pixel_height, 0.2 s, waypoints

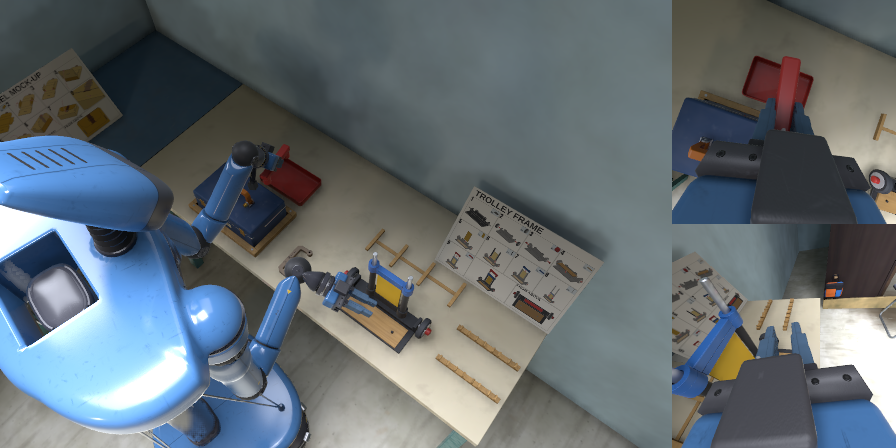R 79 1367 559, 88 26 -39, -41 0 -91, 22. L -212 1362 1068, 26 82 52, 88 1 -47, 25. Base. Camera 1593, -1 85 52, 100 1 0

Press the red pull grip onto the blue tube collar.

R369307226 L284166247499519500475 B500500500
